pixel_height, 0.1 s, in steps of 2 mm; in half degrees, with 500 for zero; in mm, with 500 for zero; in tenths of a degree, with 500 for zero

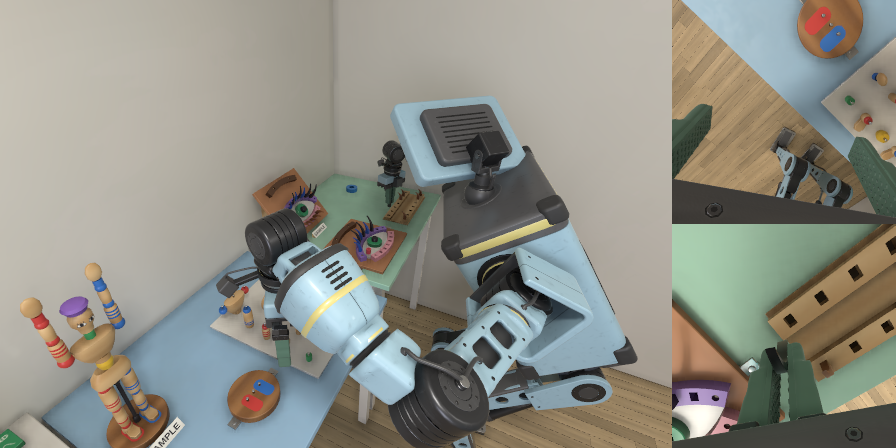R 216 659 1251, 0 100 2, 78 -1 62, 8. L -94 495 430, -1 100 0, -9 0 100, 110. Base. Camera 1492, 0 53 85, 100 1 0

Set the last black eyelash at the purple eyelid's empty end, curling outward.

R383207414499511501492 L285331499 B500500500
